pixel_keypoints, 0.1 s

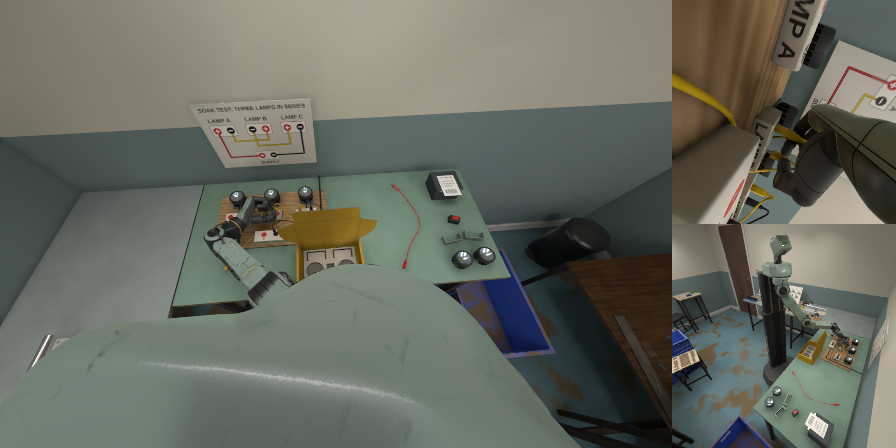R -250 -65 942, 90 -14 42, -35 -81 47, 0, tips 22 43 129, 25 66 132, 9 54 76, -14 52 67. Base. Camera 850, 0 -50 -86

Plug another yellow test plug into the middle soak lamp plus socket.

R410480502441480498440472505t502517491i503484490r500500500 B500500500
